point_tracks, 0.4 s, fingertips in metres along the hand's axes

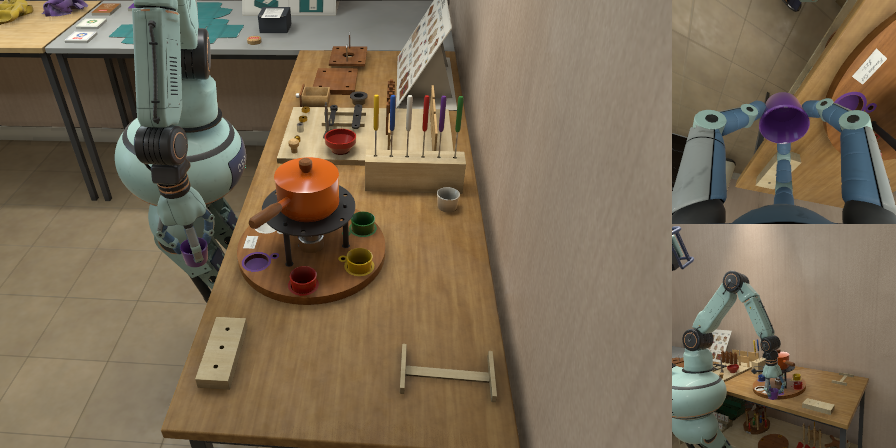R -297 50 1232, 9 78 63, 99 -1 -12, 46, tips 0 -31 146, 27 16 146, -27 15 146. Base. Camera 882, -3 -79 -62
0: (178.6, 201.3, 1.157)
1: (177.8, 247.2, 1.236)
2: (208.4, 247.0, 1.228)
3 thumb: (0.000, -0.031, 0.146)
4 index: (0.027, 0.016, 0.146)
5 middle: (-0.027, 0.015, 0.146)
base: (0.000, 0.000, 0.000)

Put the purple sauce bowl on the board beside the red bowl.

0: (178.7, 201.3, 1.157)
1: (181.3, 247.2, 1.235)
2: (205.1, 247.1, 1.229)
3 thumb: (0.000, -0.014, 0.140)
4 index: (0.008, 0.003, 0.138)
5 middle: (-0.009, 0.005, 0.138)
base: (0.000, 0.008, 0.000)
